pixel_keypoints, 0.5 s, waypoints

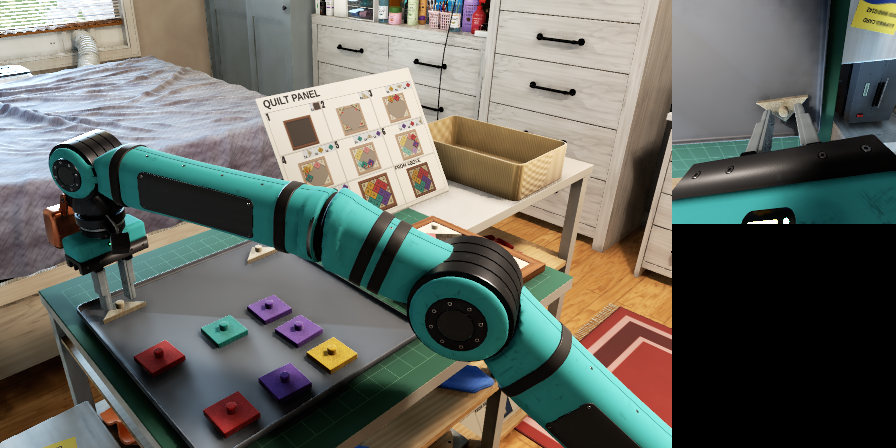R -348 115 927, 1 89 45, -65 35 -68, 30. Camera 1411, -1 -89 -45

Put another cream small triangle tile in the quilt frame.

R269512503291605496275617511
